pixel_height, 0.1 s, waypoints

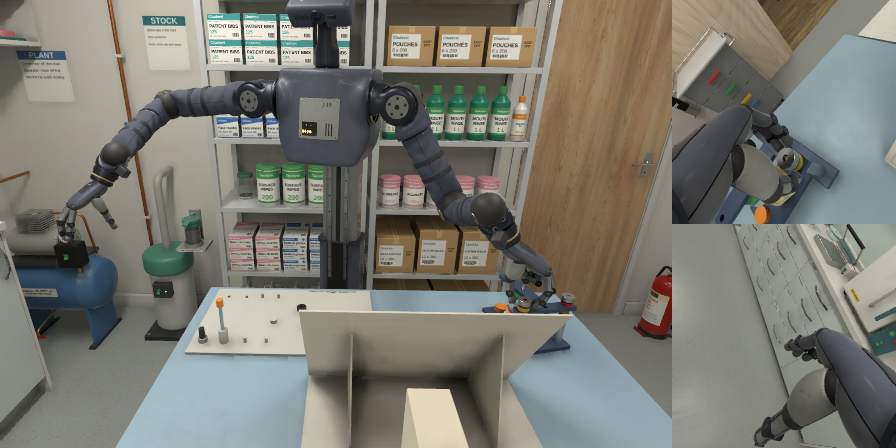R -676 430 1024, 0 100 0, -70 0 -71, 96, tips 15 -12 123, 21 106 124, 4 106 125, -13 107 122, -28 104 102. L 421 474 758, 0 100 0, -96 0 28, 33, tips 15 -23 124, 24 -70 125, 7 -71 125, -10 -40 66, -21 -39 59. Base. Camera 615, 0 37 93, 100 -1 0

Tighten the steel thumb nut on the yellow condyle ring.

R090230185499500500500t500500500 L524299142500500500499t500500500i500500500m500501500l500501501 B500500500
